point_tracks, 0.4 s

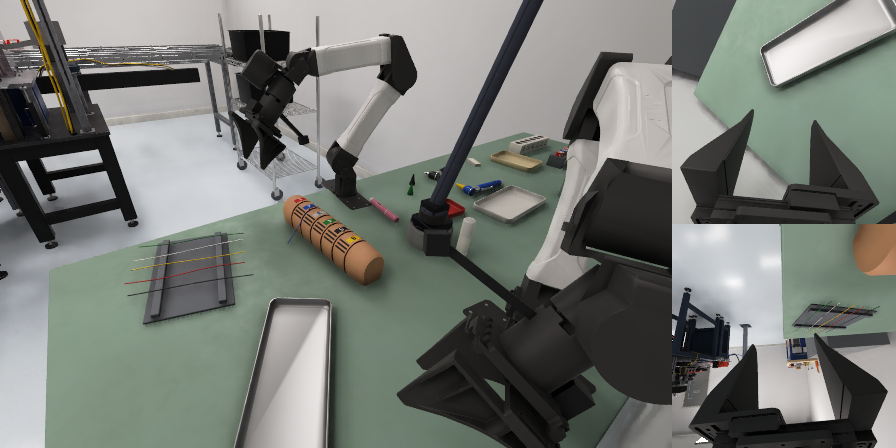R -202 -162 830, -54 84 2, 69 45 -56, 75. L 87 157 344, -62 70 35, 46 -4 89, 75. Camera 446, 2 -84 -53
0: (280.3, 117.9, 0.827)
1: (244.8, 152.3, 0.856)
2: (265.7, 165.2, 0.803)
10: (511.2, 303.0, 0.302)
11: (427.5, 355.9, 0.386)
12: (406.0, 397.0, 0.301)

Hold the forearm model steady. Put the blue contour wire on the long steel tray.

0: (280.6, 118.2, 0.825)
1: (244.9, 152.7, 0.853)
2: (266.3, 165.6, 0.800)
10: (505.3, 299.2, 0.306)
11: (424.7, 352.1, 0.391)
12: (398.8, 388.2, 0.308)
